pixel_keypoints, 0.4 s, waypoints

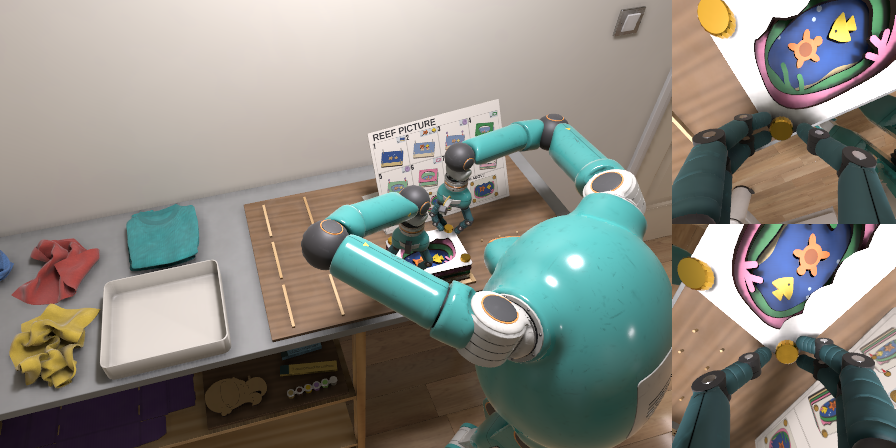R 312 6 1499, 5 72 69, -87 -31 38, 26, tips 0 -22 145, 12 21 146, -12 21 147. L 184 114 1398, 4 71 71, 96 16 -21, 27, tips 0 22 146, 12 -22 146, -12 -21 147. Base. Camera 1174, -4 -71 -71

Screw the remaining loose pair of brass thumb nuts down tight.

R617452501616504503608499498t500508499i500496500m500496500 L573516501577568501565562501t500493500i500507501m500502499 B500500500
